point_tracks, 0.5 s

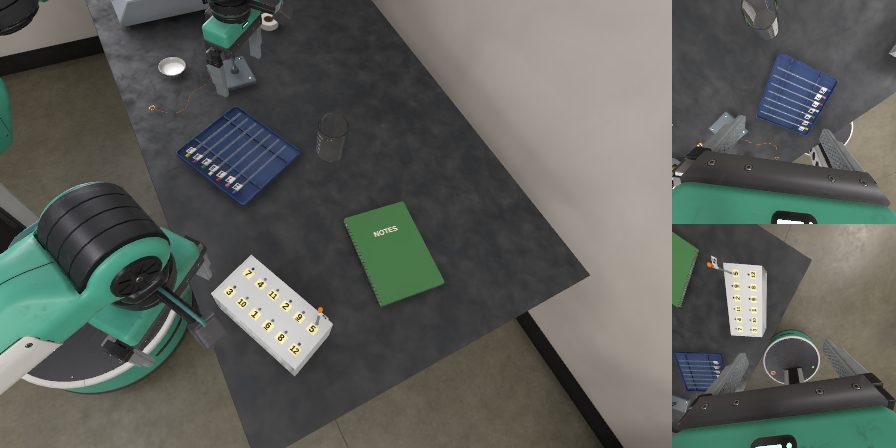R -199 109 500, -10 46 88, -42 79 -45, 110. L -186 -297 782, -10 46 88, -42 79 -45, 110. Camera 807, 10 -46 -88
0: (142.4, 278.4, 0.394)
1: (203.5, 267.1, 0.530)
2: (139.7, 360.9, 0.471)
10: (230.5, 11.3, 0.676)
11: (219.9, 90.0, 0.753)
12: (255.7, 48.5, 0.812)

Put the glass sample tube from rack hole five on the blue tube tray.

0: (142.0, 278.1, 0.394)
1: (203.2, 266.9, 0.530)
2: (139.4, 360.6, 0.471)
10: (236.1, 22.2, 0.674)
11: (225.6, 98.0, 0.749)
12: (261.7, 65.4, 0.804)
